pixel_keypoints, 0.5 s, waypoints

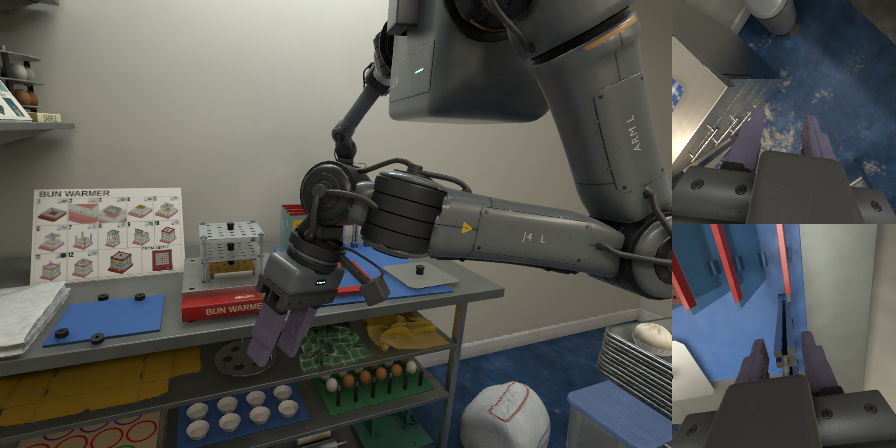R 31 -93 1490, -5 97 24, -36 -24 90, 38. L -77 155 456, -38 90 19, 58 8 81, 42. Base. Camera 482, 5 -97 -25

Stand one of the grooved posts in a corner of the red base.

R508422500507466512506465489 L473556500 B500500500
